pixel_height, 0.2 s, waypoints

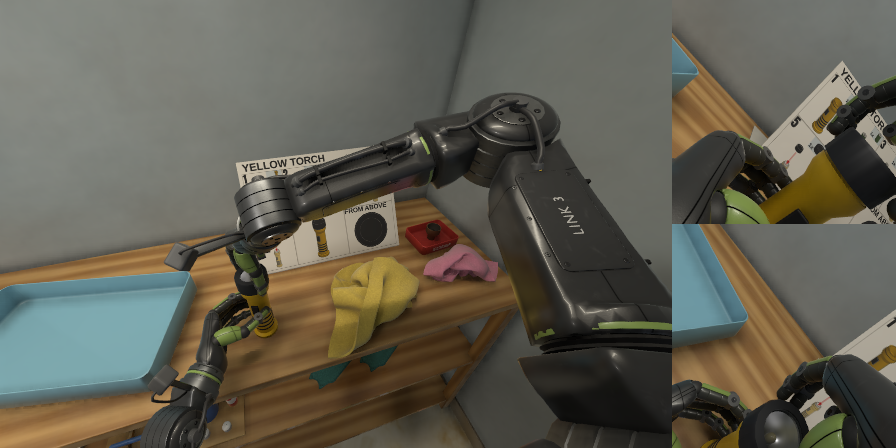R -157 376 325, 0 100 0, -64 0 77, 66, tips 15 7 125, 23 88 125, 6 88 125, -10 40 66, -21 39 59. L -161 459 322, 73 0 68, 68 0 -73, 34, tips 15 -22 124, 21 -70 125, 3 -71 125, -13 -71 122, -27 -67 109. Base. Head -22 38. Camera 554, 0 62 79, 100 0 0

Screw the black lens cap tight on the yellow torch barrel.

R250274177500455501501t500498500i500501500m500501500r500500500l500500501 L256303094500500500485t504459484i500522493m500513495r500506498l500501500 B500500500
